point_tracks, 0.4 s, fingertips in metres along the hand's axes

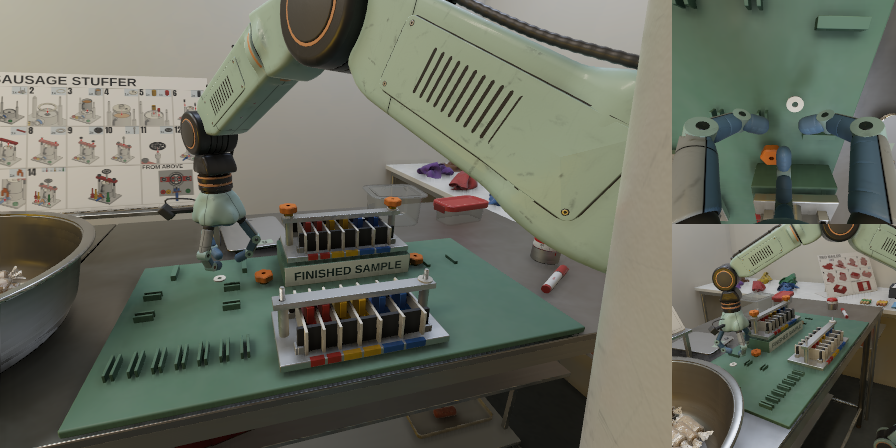R -220 77 671, 0 94 34, 23 -33 91, 36, tips 0 -26 132, 22 13 133, -23 13 132. Base. Camera 1225, 2 -94 -35
0: (217.3, 204.0, 0.630)
1: (216.6, 268.3, 0.645)
2: (231.6, 255.9, 0.697)
3 thumb: (0.000, -0.026, 0.132)
4 index: (0.022, 0.013, 0.133)
5 middle: (-0.023, 0.013, 0.132)
base: (0.000, 0.000, 0.000)

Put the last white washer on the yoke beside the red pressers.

0: (210.2, 215.5, 0.643)
1: (208.7, 277.8, 0.660)
2: (224.6, 265.0, 0.711)
4 index: (0.022, 0.012, 0.133)
